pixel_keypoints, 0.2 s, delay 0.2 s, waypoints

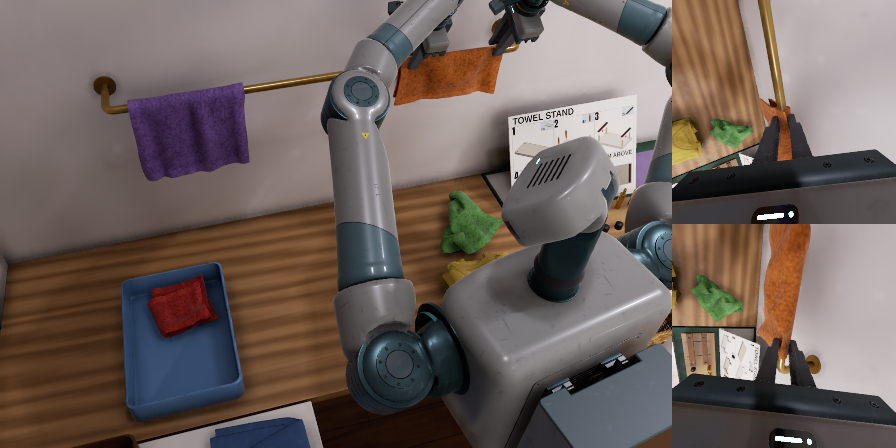R 377 -417 1455, -12 25 96, -22 -95 22, 18. L 174 -376 1418, -12 26 96, -22 -95 23, 17. Base. Camera 2099, 0 -68 -73

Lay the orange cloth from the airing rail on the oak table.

R680187495662239496658222495 L589207495573242495577259496 B500500500
